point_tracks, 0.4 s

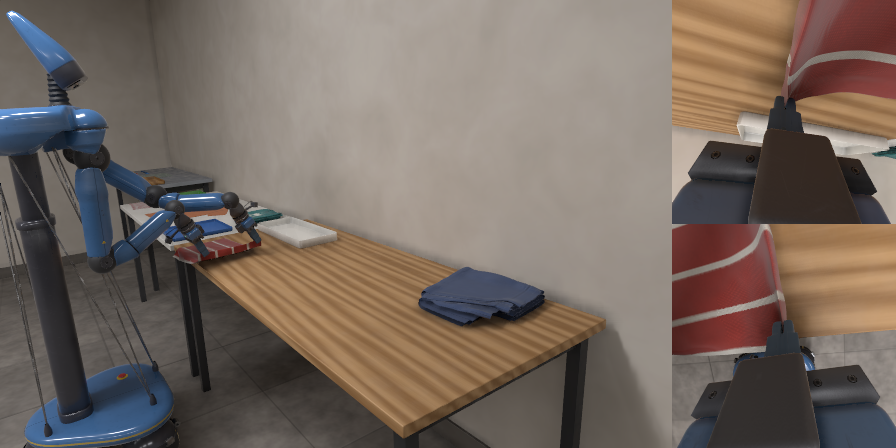R -545 119 1962, 40 79 47, 60 17 -78, 2. L -352 70 2110, 43 75 50, -62 -16 77, 2. Base. Camera 628, -5 -97 -24
0: (188.1, 229.1, 1.905)
1: (202.8, 251.1, 1.971)
2: (204.8, 252.2, 1.953)
10: (242.0, 218.2, 2.050)
11: (254.9, 238.2, 2.119)
12: (257.4, 239.1, 2.102)
base: (0.000, 0.000, 0.000)

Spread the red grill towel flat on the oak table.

0: (187.8, 226.3, 1.902)
1: (202.6, 248.5, 1.967)
2: (204.4, 249.5, 1.951)
10: (241.8, 215.7, 2.047)
11: (254.8, 235.7, 2.115)
12: (257.0, 236.6, 2.100)
